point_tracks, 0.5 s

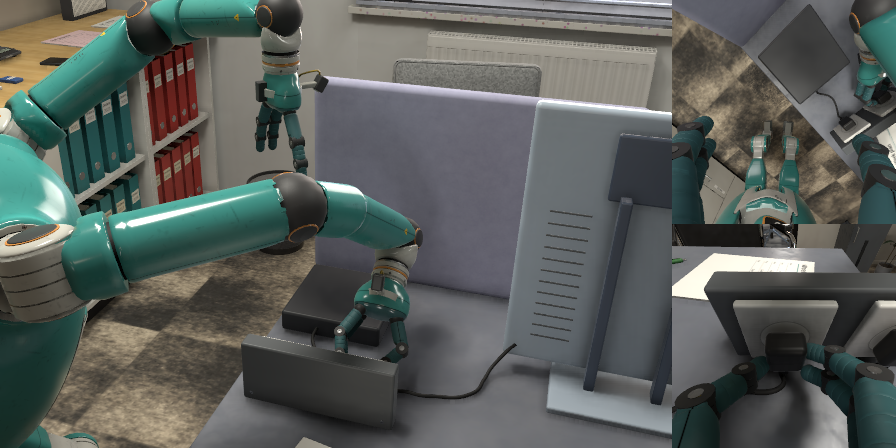R 44 223 1140, -28 86 -43, -95 -20 23, 29, tips 0 -22 145, 12 25 146, -12 23 146. L -89 -112 1223, -1 89 45, 46 41 -79, 126, tips 0 75 145, 12 -74 147, -12 -74 147. Camera 768, 1 -89 -45
0: (382.7, 297.0, 1.191)
1: (378.4, 370.2, 1.134)
2: (348.1, 362.6, 1.145)
3: (0.000, -0.022, 0.145)
4: (0.012, 0.025, 0.146)
5: (-0.012, 0.023, 0.146)
10: (280.4, 85.7, 1.168)
11: (300.3, 171.1, 1.165)
12: (265.4, 141.8, 1.280)
13: (0.000, 0.075, 0.145)
14: (0.012, -0.074, 0.147)
15: (-0.012, -0.074, 0.147)

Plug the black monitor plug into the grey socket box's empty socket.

0: (379.7, 306.2, 1.173)
1: (370.2, 379.5, 1.116)
2: (348.5, 374.0, 1.124)
3: (0.000, 0.009, 0.129)
4: (0.012, -0.001, 0.137)
5: (-0.012, -0.004, 0.135)
10: (279.8, 85.5, 1.167)
11: (299.8, 171.1, 1.163)
12: (264.9, 141.7, 1.279)
